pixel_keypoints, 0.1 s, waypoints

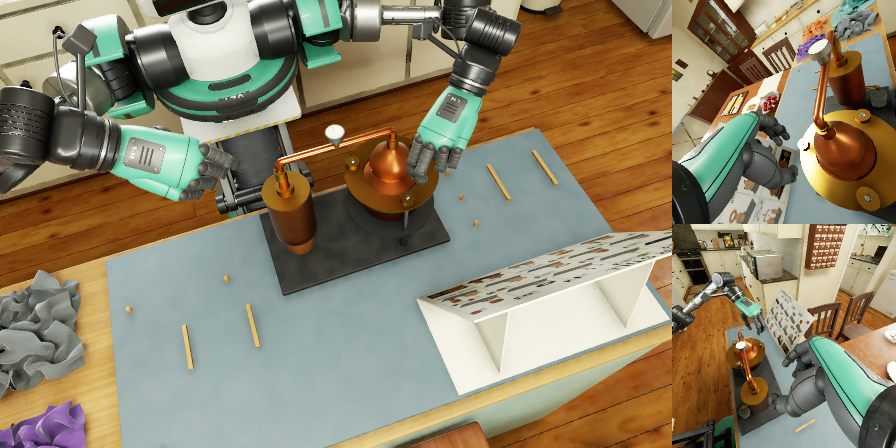R -165 -89 668, 28 -4 96, 92 30 -26, 30, tips 15 16 124, 15 77 125, 7 44 74, -10 40 66, -21 39 59. L 155 -102 836, 2 57 82, 58 -68 45, 41, tips 15 -21 124, 24 -78 126, 6 -76 125, -10 -40 66, -21 -39 60. Base. Camera 929, -7 -51 -85

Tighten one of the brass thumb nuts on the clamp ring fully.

R322387500360392501394408499t500500500i500500500m500500500r500501500l500500500 L583364517584418515569452521t500499500i500506500m500504500r500501501l499501500 B500501500
